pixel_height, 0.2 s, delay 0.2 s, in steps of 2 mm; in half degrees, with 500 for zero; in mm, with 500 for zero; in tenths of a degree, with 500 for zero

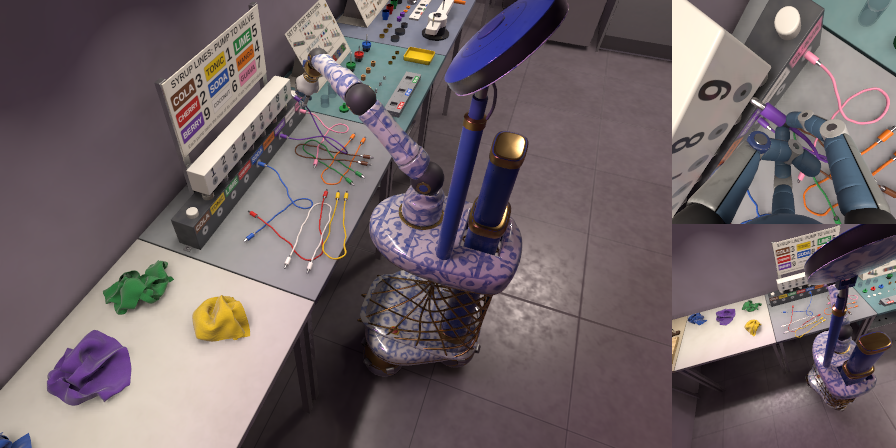R -155 1126 1687, -32 90 31, 89 40 -24, 17, tips 0 28 102, 11 5 146, -9 3 146. Base. Camera 2169, -1 74 67, 100 1 0

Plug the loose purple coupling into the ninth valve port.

R300100520499499500485t500500500i491498496m509499496 B500500500
